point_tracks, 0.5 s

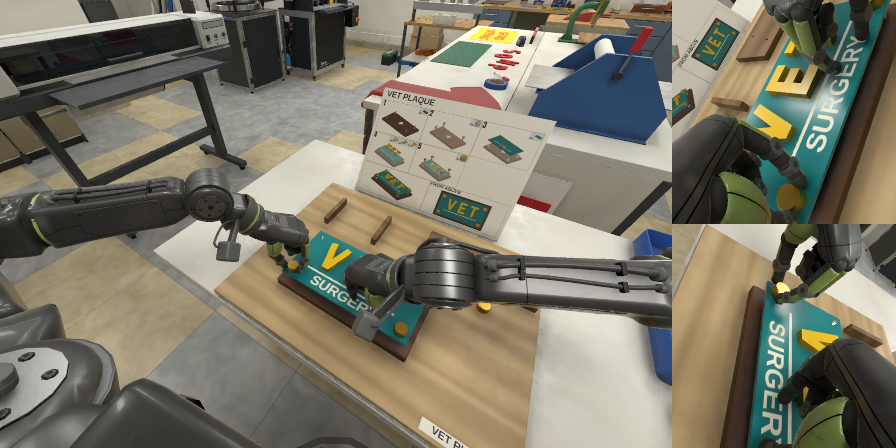R 49 147 505, 0 71 70, -60 -56 57, 19, tips 15 23 125, 15 71 125, 6 44 75, -10 40 66, -21 39 60. L -89 84 566, 0 71 70, -96 20 -21, 4, tips 6 -31 125, 27 -57 125, 7 -44 70, -10 -42 63, -22 -41 56. Base. Camera 529, 0 -72 -70
0: (366.7, 263.0, 0.420)
1: (368.6, 310.4, 0.494)
2: (354.6, 295.0, 0.516)
3: (0.015, 0.023, 0.125)
4: (0.015, 0.071, 0.125)
5: (0.006, 0.044, 0.075)
6: (-0.010, 0.040, 0.066)
7: (-0.021, 0.039, 0.060)
10: (284.5, 221.9, 0.481)
11: (286.0, 264.8, 0.563)
12: (297.6, 262.1, 0.568)
13: (0.006, -0.031, 0.125)
14: (0.027, -0.057, 0.125)
15: (0.007, -0.044, 0.070)
16: (-0.010, -0.042, 0.063)
17: (-0.022, -0.041, 0.056)
base: (0.000, 0.000, 0.000)

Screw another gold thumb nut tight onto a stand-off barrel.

0: (367.0, 269.6, 0.430)
1: (368.7, 315.2, 0.503)
2: (355.1, 300.0, 0.525)
3: (0.017, 0.024, 0.125)
4: (0.015, 0.072, 0.126)
6: (-0.010, 0.040, 0.067)
10: (285.3, 221.6, 0.483)
11: (284.1, 265.1, 0.563)
12: (300.8, 261.2, 0.571)
13: (0.012, -0.025, 0.124)
14: (0.020, -0.067, 0.125)
15: (0.007, -0.044, 0.069)
17: (-0.021, -0.041, 0.055)
